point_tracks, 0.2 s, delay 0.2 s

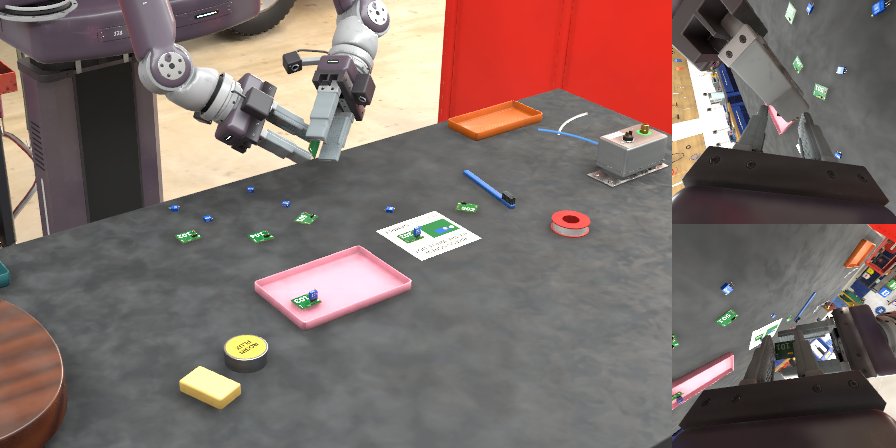R -46 -113 1520, 83 43 35, 26 -86 44, 29. L -17 -115 1507, -26 86 -44, 31 51 80, 44. Camera 1585, 2 -88 -48
0: (230.5, 104.0, 1.478)
1: (298.3, 158.0, 1.509)
2: (307.8, 129.8, 1.531)
10: (344.7, 74.8, 1.561)
11: (329.9, 154.7, 1.533)
12: (315.3, 128.9, 1.482)

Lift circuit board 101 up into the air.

0: (233.3, 103.6, 1.476)
1: (303.8, 149.2, 1.514)
2: (307.6, 137.6, 1.523)
10: (345.0, 74.5, 1.561)
11: (330.2, 154.3, 1.533)
12: (315.6, 128.4, 1.482)
